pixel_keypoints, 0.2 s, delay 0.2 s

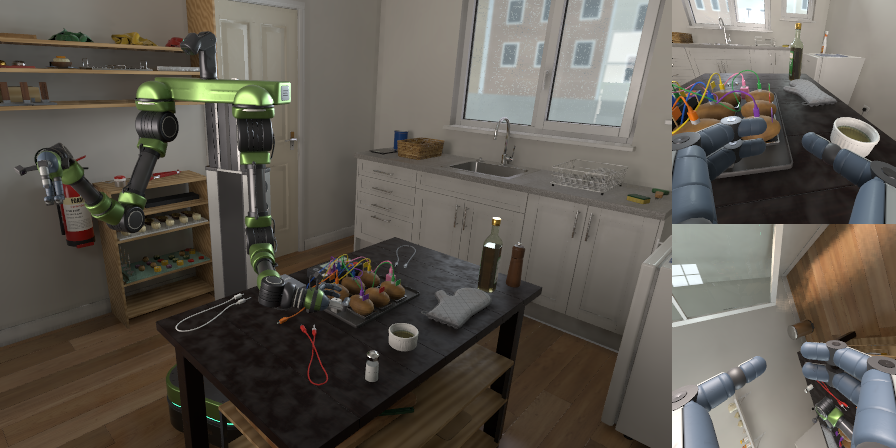R -757 -77 1186, 35 75 -56, -19 64 74, 34, tips 0 -26 129, 12 24 131, -12 25 131. L 28 227 1411, 80 1 60, 56 33 -76, 34, tips 0 26 129, 12 -25 131, -12 -25 131. Base. Camera 1549, 2 -95 -32

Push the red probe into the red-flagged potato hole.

R215409500212443497218466502t500500500i500500500m500500500 L476618487507628505495615500t500500500i500500500m500500500 B500500500
